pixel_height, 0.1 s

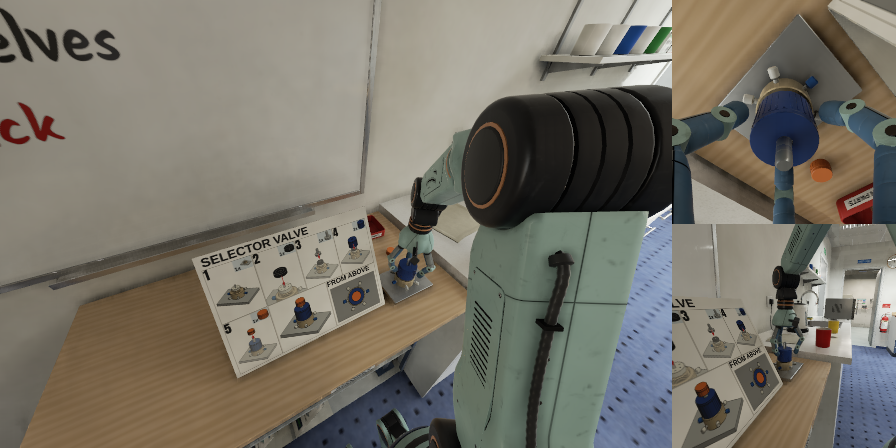R 218 524 449, 0 100 0, -65 0 76, 65, tips 0 -41 146, 35 20 147, -35 21 147. Base. Camera 609, 0 63 78, 100 0 0

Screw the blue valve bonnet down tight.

R407265085500444501501t500499500i501500500m500500500
